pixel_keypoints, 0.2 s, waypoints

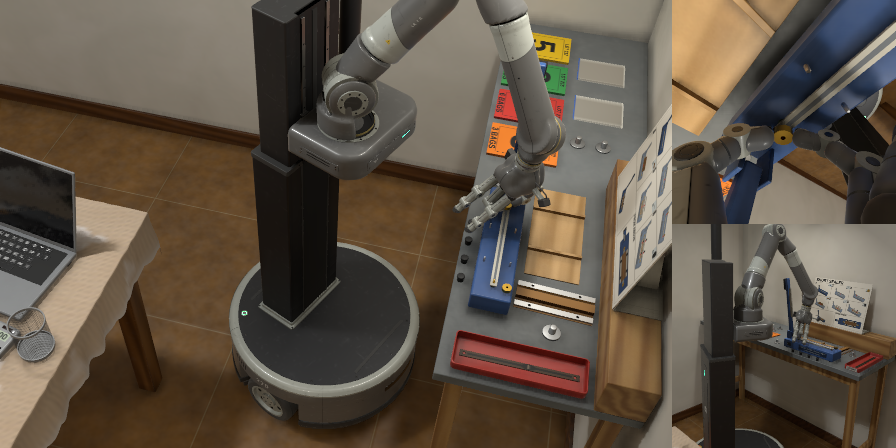R 418 -43 1980, -9 55 83, -91 29 -29, 19, tips 0 -23 158, 30 123 158, 0 19 160, -30 123 158. Base. Camera 1495, 2 -67 -74

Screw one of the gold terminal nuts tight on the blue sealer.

R680430500673471498664474502t500509496i500493506m500488494r500492506 B500500500
